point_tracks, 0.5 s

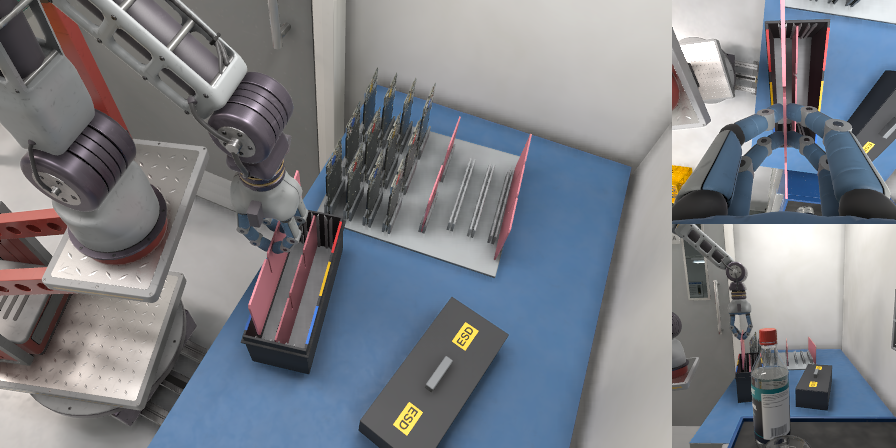R -93 16 802, 1 54 84, 97 19 -13, 0, tips 18 -5 147, 18 8 146, -18 8 146, -18 -5 146. Base. Camera 916, 0 -54 -84
0: (264.4, 186.8, 0.701)
1: (267.5, 232.4, 0.803)
2: (280.1, 235.0, 0.801)
3: (0.018, -0.005, 0.147)
4: (0.018, 0.008, 0.146)
5: (-0.018, 0.008, 0.146)
6: (-0.018, -0.005, 0.146)
base: (0.000, 0.000, 0.000)

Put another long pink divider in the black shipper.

0: (265.5, 191.2, 0.712)
1: (268.4, 235.7, 0.814)
2: (280.8, 238.3, 0.811)
3: (0.018, 0.009, 0.139)
4: (0.018, -0.010, 0.137)
5: (-0.018, -0.012, 0.136)
6: (-0.018, 0.013, 0.136)
